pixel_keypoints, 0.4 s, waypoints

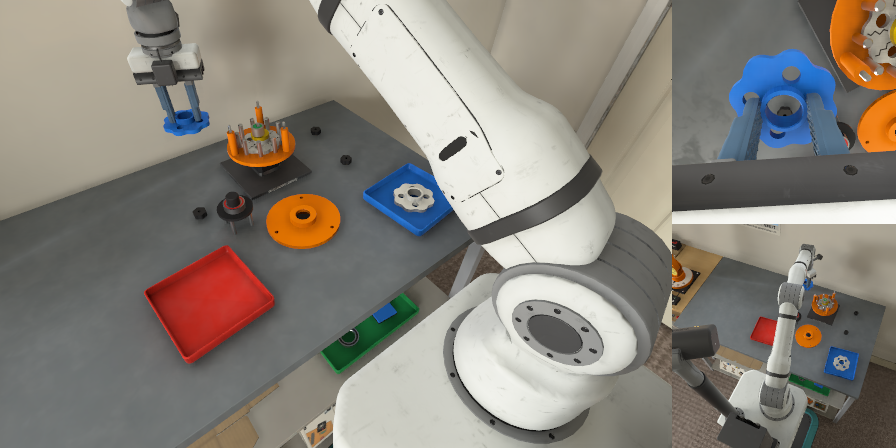R -293 -212 709, 1 70 72, 99 -13 11, 36. Base. Camera 541, 0 -70 -72

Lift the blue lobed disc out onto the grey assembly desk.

R326337606334415595355412593 B500500500
